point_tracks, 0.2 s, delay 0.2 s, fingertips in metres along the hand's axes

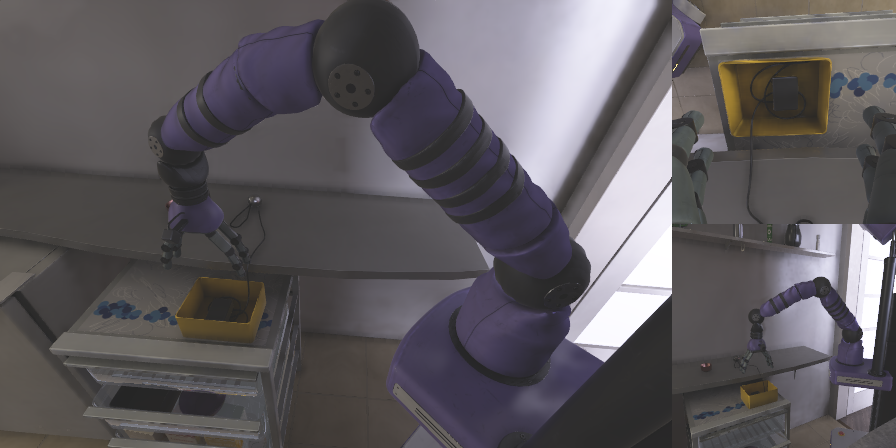R -258 75 627, -5 81 58, -100 -9 4, 126, tips 18 -74 147, 18 74 147, -18 74 147, -18 -74 147. Camera 1281, 5 -81 -58
0: (193.8, 210.2, 0.557)
1: (242.3, 263.5, 0.624)
2: (171.2, 256.8, 0.629)
3 thumb: (0.018, -0.074, 0.147)
4 index: (0.018, 0.074, 0.147)
5 middle: (-0.018, 0.074, 0.147)
6 ring: (-0.018, -0.074, 0.147)

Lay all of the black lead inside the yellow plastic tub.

0: (199.2, 205.8, 0.574)
1: (237.3, 262.4, 0.629)
2: (186.1, 247.8, 0.658)
3 thumb: (0.018, -0.059, 0.147)
4 index: (0.018, 0.058, 0.147)
5 middle: (-0.018, 0.059, 0.147)
6 ring: (-0.018, -0.058, 0.147)
